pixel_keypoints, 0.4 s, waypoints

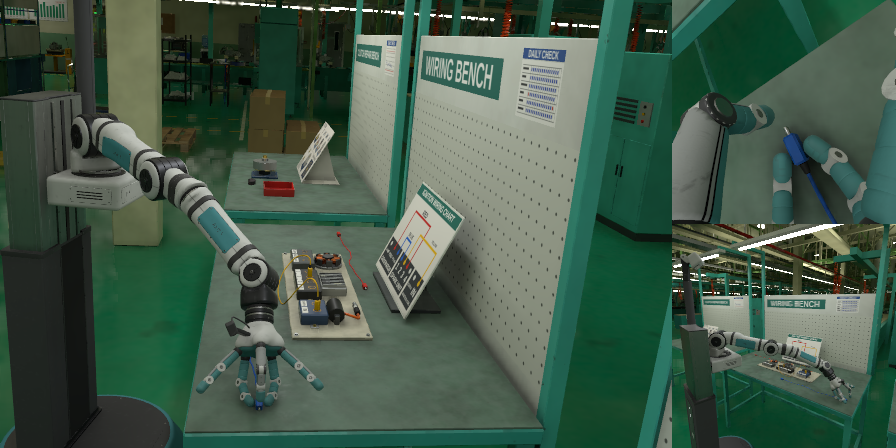R -149 341 1290, 6 90 -43, -15 43 89, 37, tips 0 -27 145, 112 -36 130, 16 20 145, -17 20 145, -112 -36 129. Base. Camera 1531, 6 -96 -27

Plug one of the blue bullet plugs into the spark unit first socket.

R423672504423759514423763494t500517493i490503508m490490494r510490494l510503508 B500500500
